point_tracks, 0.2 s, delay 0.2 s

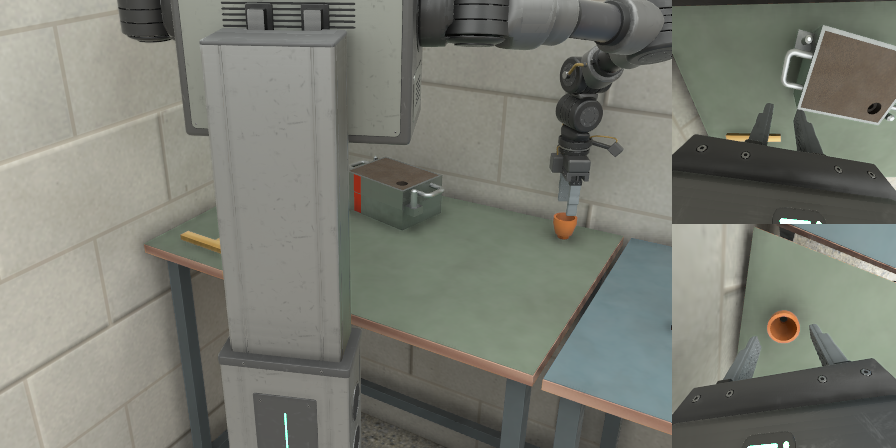R 514 -47 1575, 2 90 43, -6 43 -90, 69. L 17 -223 1747, 3 90 43, 67 30 -68, 30. Base. Camera 732, -2 -90 -43
0: (572.8, 150.8, 1.524)
1: (561.7, 194.1, 1.615)
2: (571.0, 210.2, 1.535)
10: (340.7, 84.6, 1.695)
11: (348.9, 134.8, 1.730)
12: (335.2, 130.5, 1.764)
base: (0.000, 0.000, 0.000)

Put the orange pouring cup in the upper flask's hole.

0: (570.7, 167.8, 1.541)
1: (559.8, 209.7, 1.632)
2: (569.0, 226.4, 1.552)
10: (340.8, 84.6, 1.695)
11: (349.0, 134.8, 1.730)
12: (335.3, 130.5, 1.764)
